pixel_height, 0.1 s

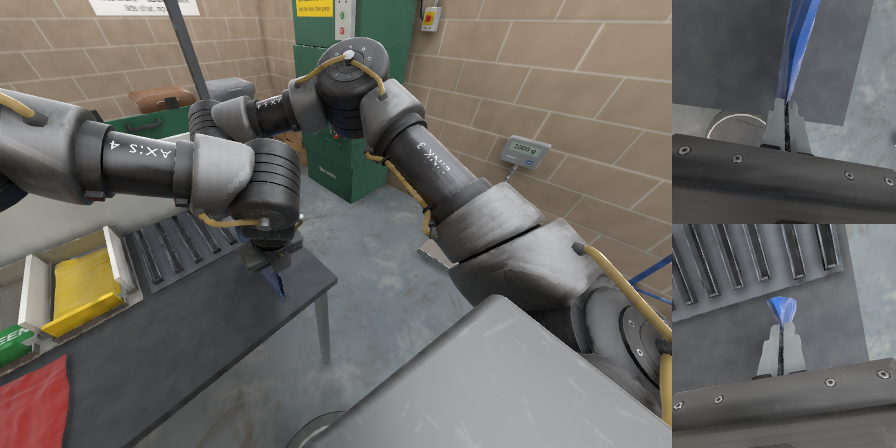R -262 410 455, -22 94 27, 78 0 63, 2. L -142 411 305, -22 94 26, 78 1 63, 2. Base. Head -32 43. Camera 565, 0 68 73, 100 0 0

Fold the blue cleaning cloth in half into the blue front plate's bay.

R237213177500500500503 L270258176500500500498 B500500500 E501500
